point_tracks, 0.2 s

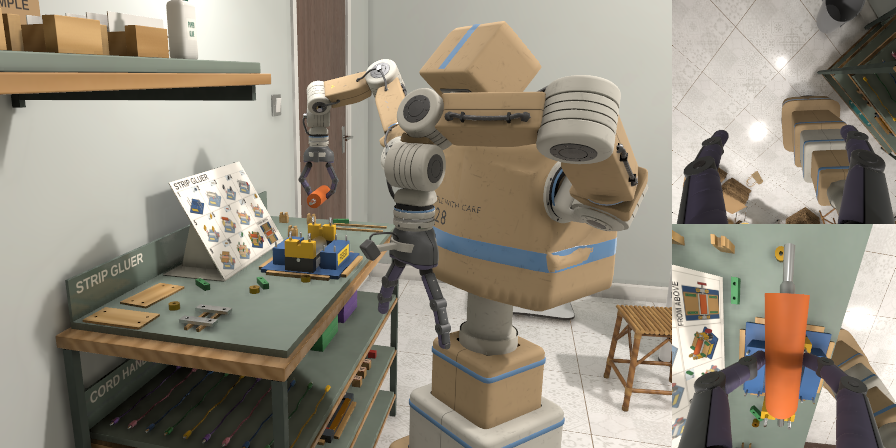R -52 -92 1814, 0 97 24, 98 4 -19, 37, tips 0 -27 145, 0 26 146. L 115 147 896, 1 97 24, -51 -20 84, 126, tips 0 75 146, 0 -74 147. Base. Camera 1354, -1 -97 -24
0: (317.7, 153.8, 1.785)
1: (309.2, 192.6, 1.819)
2: (327.2, 193.2, 1.808)
3: (0.000, -0.027, 0.145)
4: (0.000, 0.026, 0.146)
10: (412.5, 243.7, 0.867)
11: (383.0, 304.7, 0.957)
12: (442.9, 337.7, 0.835)
13: (0.000, 0.075, 0.146)
14: (0.000, -0.074, 0.147)
base: (0.000, 0.000, 0.000)

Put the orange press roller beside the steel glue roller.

0: (317.9, 153.5, 1.786)
1: (311.7, 192.4, 1.819)
2: (325.1, 192.9, 1.811)
3: (0.000, 0.005, 0.131)
4: (0.000, -0.017, 0.123)
10: (412.8, 243.1, 0.868)
11: (383.2, 304.1, 0.958)
12: (443.1, 337.0, 0.836)
base: (0.038, 0.028, -0.026)
